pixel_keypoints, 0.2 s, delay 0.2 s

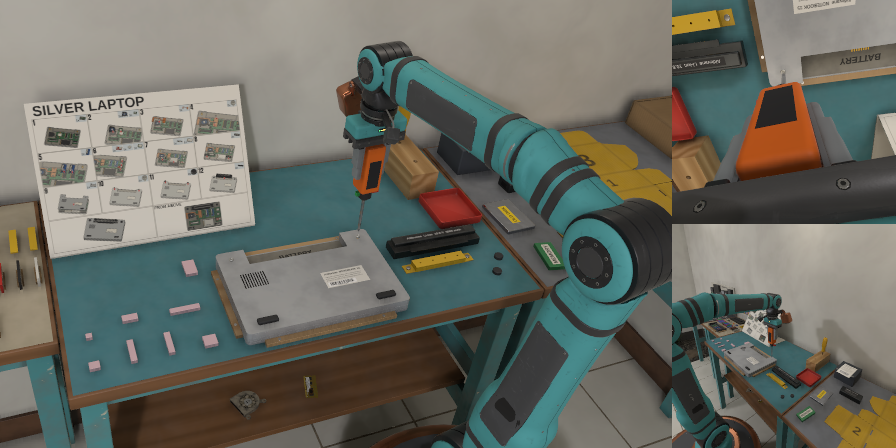R 64 -107 1432, -11 77 62, -88 21 -42, 42. Camera 994, 11 -78 -62

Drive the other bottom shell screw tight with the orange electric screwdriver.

R539351507539425505521431510
